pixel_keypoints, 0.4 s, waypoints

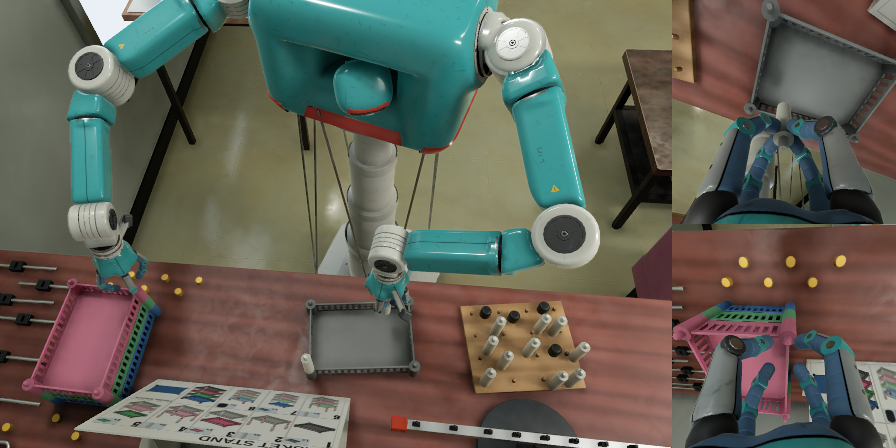R -455 124 1126, -3 60 80, 62 64 -46, 35, tips 0 -24 123, 24 0 123, 0 24 123, -24 0 123. L 108 159 1104, 6 53 85, -44 77 -46, 14, tips 0 13 121, 14 0 121, 0 -15 121, -14 0 121. Base. Camera 1168, -6 -53 -85

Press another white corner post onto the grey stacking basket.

R274537500288571499297594501t500500500i500500500m500500500r500500500 L479550510481595512485583506t500471475i461500461m500540460r539500462
